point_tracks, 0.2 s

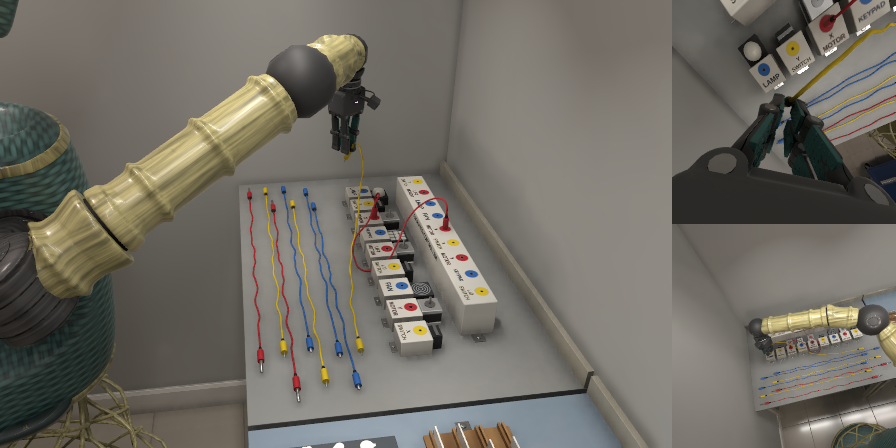R 20 -202 1583, -5 84 53, -66 37 -65, 12. Base. Camera 810, 1 -86 -51
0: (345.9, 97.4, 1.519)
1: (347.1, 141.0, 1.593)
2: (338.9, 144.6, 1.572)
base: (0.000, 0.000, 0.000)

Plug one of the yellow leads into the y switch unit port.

0: (341.2, 99.8, 1.528)
1: (349.7, 145.8, 1.583)
2: (344.9, 148.3, 1.569)
